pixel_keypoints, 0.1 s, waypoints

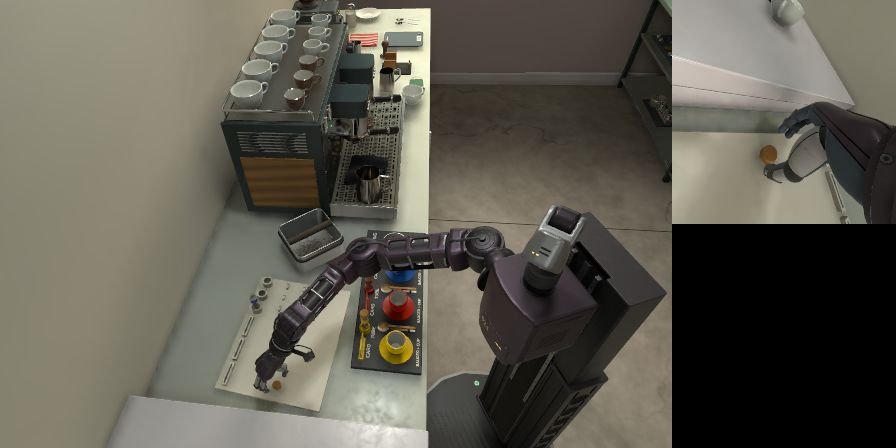R -166 427 1237, 8 67 74, -79 49 -36, 47, tips 12 10 104, 20 69 105, 6 69 105, -9 34 55, -18 33 50. Base. Camera 1208, -8 -67 -74

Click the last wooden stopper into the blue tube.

R430703500450720501427745499t500500500i500500500m500500500r500500500l500500500 B500500500
